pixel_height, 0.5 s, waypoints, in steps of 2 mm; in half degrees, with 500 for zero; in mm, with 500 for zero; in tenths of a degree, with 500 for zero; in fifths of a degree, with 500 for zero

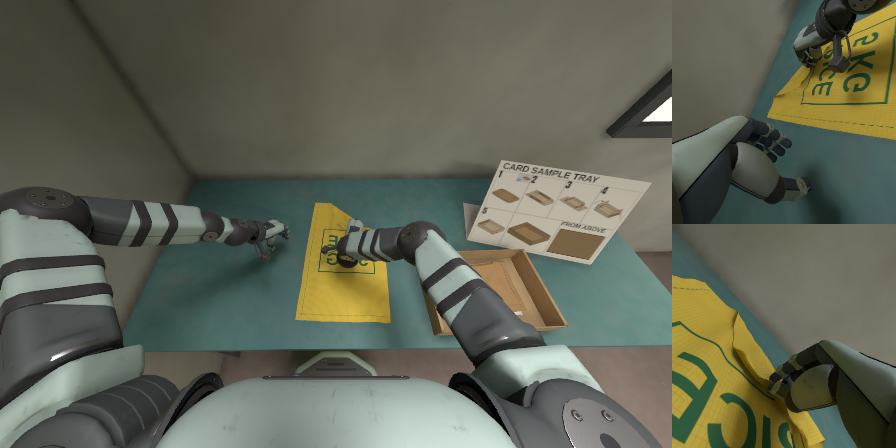R 65 726 481, 12 87 48, 21 -50 84, 0, tips 14 35 103, 18 46 105, 3 43 104, -11 40 102. L -184 648 378, 1 100 0, -55 1 -83, 40, tips 12 -13 104, 18 -66 105, 3 -66 106, -11 -66 102. Base. Head 0 55. Camera 1550, 0 82 57, 100 0 0

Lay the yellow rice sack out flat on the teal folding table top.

R352228412500500500535t499479501i500519500m500519500r500523500 L279241451500500500499t500500501i500500500m500500500r500500500
